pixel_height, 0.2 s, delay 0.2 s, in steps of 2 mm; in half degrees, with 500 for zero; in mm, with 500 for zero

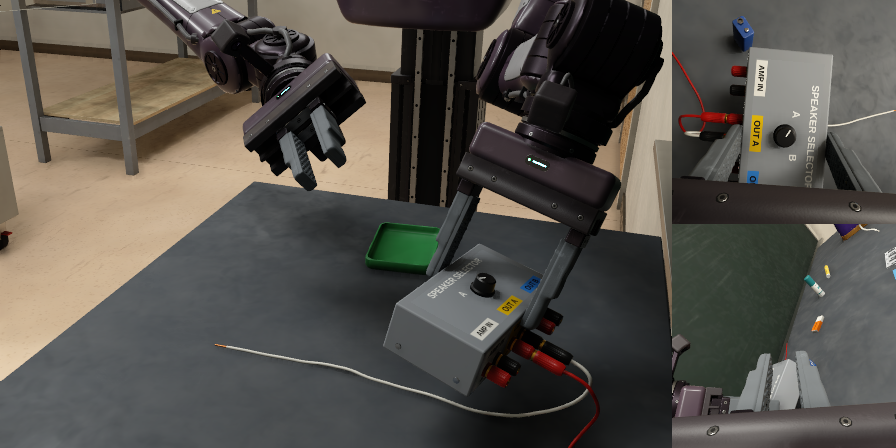R -14 211 588, 18 16 -97, -76 65 -4, 22. L 121 293 520, -39 89 -23, -80 -21 57, 75. Camera 1229, 0 41 91, 100 0 0

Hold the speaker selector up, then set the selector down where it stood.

R317162509 L499292459493534490490
